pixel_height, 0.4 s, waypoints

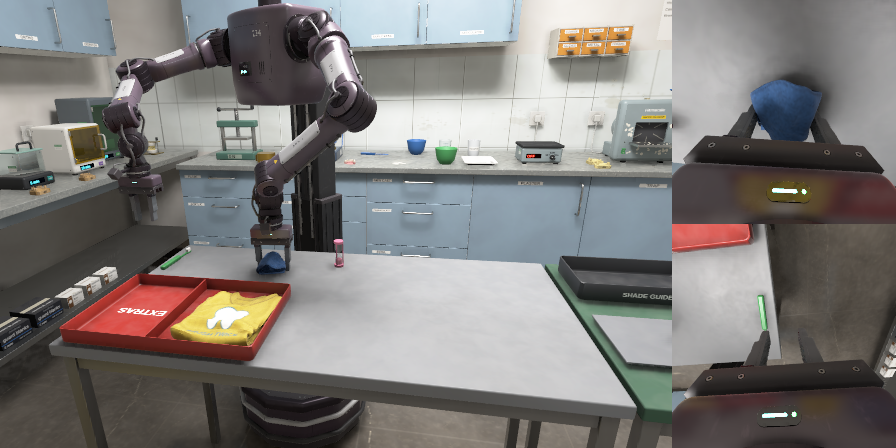R -564 357 1169, 0 100 0, -98 0 18, 40. L -190 496 1108, 0 100 1, -100 0 10, 70. Base. Camera 509, -1 32 95, 100 2 0

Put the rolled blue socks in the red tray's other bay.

R145215152 L273265013500500499496 B500500500
